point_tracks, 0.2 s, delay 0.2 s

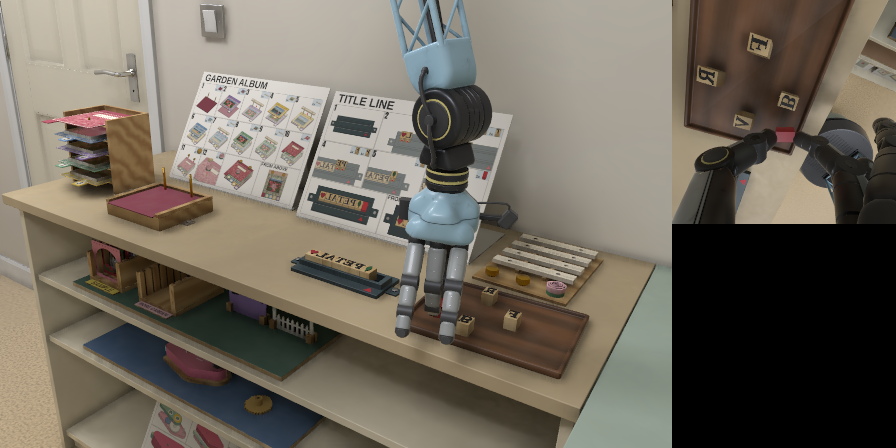R 154 110 942, -1 93 37, -30 35 -89, 20, tips 0 -21 175, 30 116 164, 0 22 177, -30 113 167. Camera 1302, 2 -93 -37
0: (442.0, 222.2, 0.898)
1: (437.8, 289.6, 0.960)
2: (433.8, 301.6, 0.924)
3: (0.000, -0.021, 0.175)
4: (0.030, 0.116, 0.164)
5: (0.000, 0.022, 0.177)
6: (-0.030, 0.113, 0.167)

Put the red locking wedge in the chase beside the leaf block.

0: (412.4, 193.1, 0.949)
1: (410.7, 260.8, 1.005)
2: (405.4, 266.9, 0.983)
3: (0.000, -0.008, 0.170)
4: (0.030, 0.103, 0.172)
5: (0.000, 0.001, 0.168)
6: (-0.030, 0.105, 0.172)
